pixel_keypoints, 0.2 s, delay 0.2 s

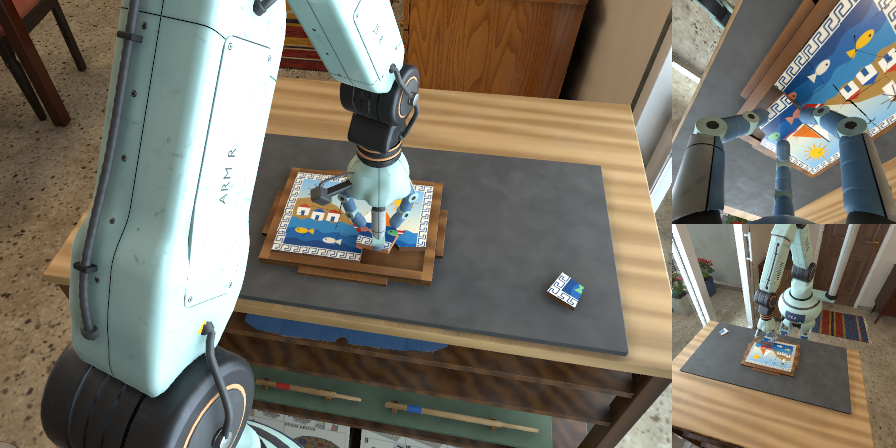R 63 5 854, 4 66 75, 3 -75 66, 42, tips 0 -29 146, 25 14 146, -26 14 146. Base. Camera 718, -5 -66 -75

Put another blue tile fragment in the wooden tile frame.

R543439502545542506540507496t500505498i491495497m510496497
